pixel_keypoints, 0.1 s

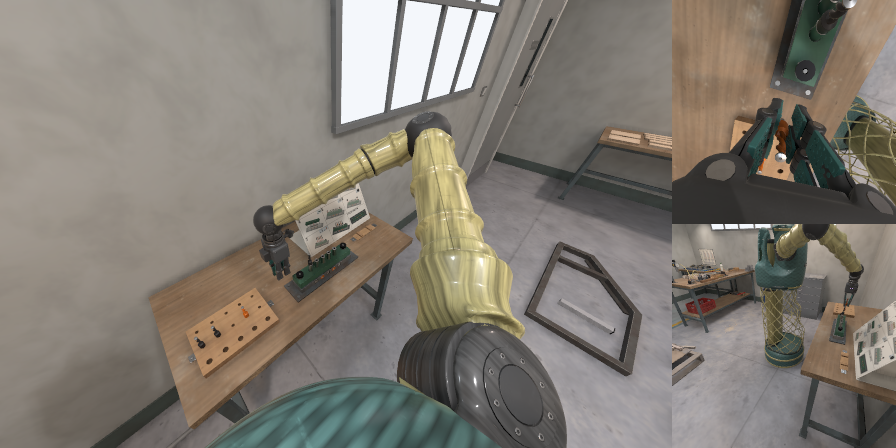R -196 167 799, 0 77 64, 68 47 -56, 16. Base. Camera 1608, 0 -77 -64

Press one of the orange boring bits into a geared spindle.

R450515508453549502456554513 B500500500
